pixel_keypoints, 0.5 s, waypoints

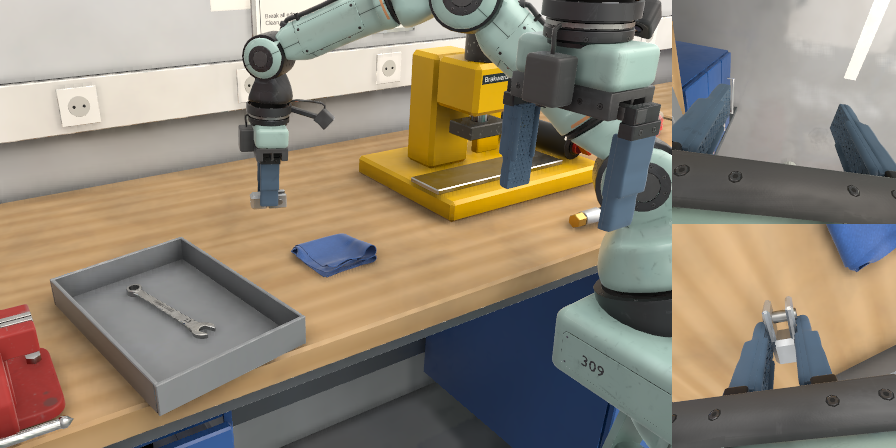R -111 -48 1053, -6 91 41, 22 41 -89, 24. L 187 -27 533, 0 91 41, 52 36 -78, 94. Camera 470, 0 -91 -42

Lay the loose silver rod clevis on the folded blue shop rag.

R466364451461475438470479462 L747227500
